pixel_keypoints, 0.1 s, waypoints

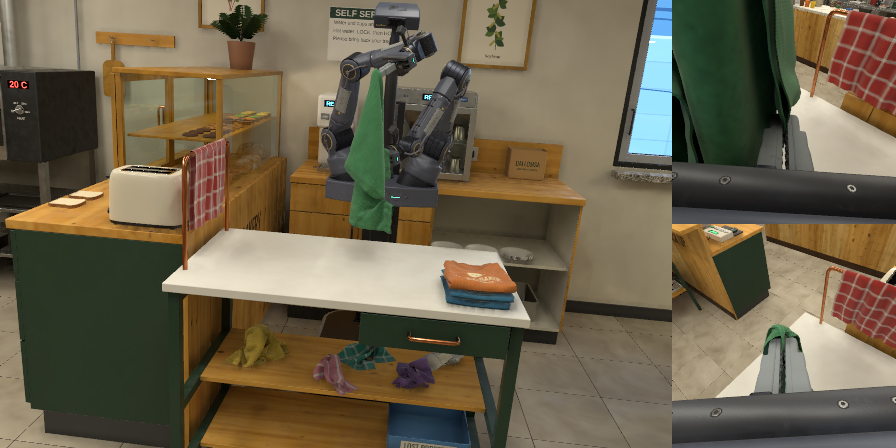R 140 -486 1920, -74 55 -40, -60 -25 76, 3. L 93 -202 2024, -80 34 -50, -59 -25 77, 3. Base. Camera 1452, 6 -96 -27

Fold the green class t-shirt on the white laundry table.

R567252500545276498539276502 L557394508530408506532409510 B500500500
